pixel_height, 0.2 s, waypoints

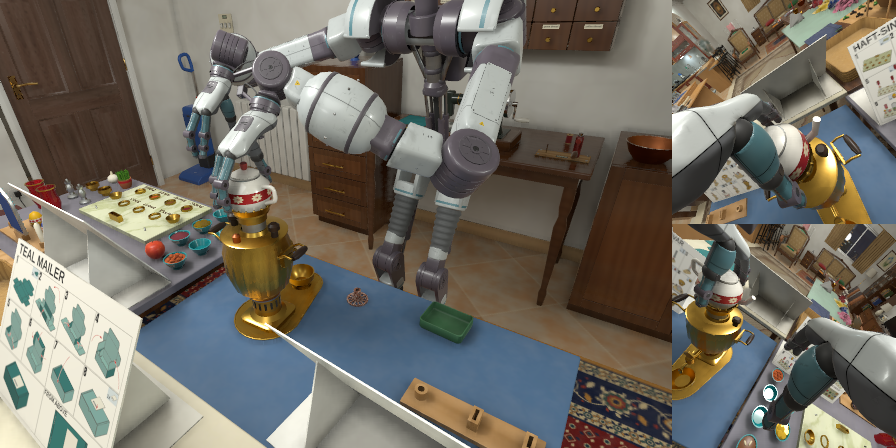R -328 324 1050, 0 100 0, -51 0 -86, 119, tips 21 -12 152, 30 127 154, 6 128 154. L -215 357 811, 0 100 0, 51 0 86, 119, tips 22 15 151, 30 -135 149, 6 -132 154. Base. Camera 662, -2 49 87, 100 4 0

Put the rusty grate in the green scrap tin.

R218143338t500501500i500500500m500500500 L243180326t500507497i500494497m500495496 B500500500
